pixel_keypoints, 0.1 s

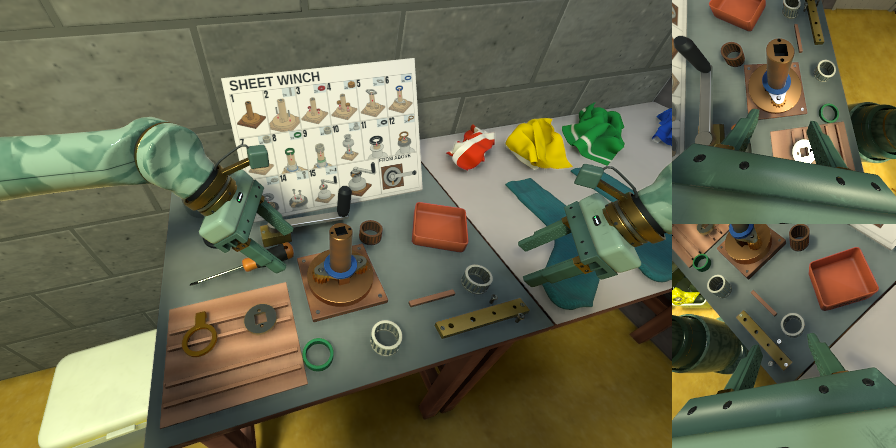R 312 59 508, -55 47 70, 28 -68 68, 64. L -88 34 507, 59 58 56, -4 72 -69, 68. Base. Head 6 46. Camera 1296, 0 -70 -72

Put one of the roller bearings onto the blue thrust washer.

R747514565668584570669530558 L345444459398560450419496455 B500500500 E501500
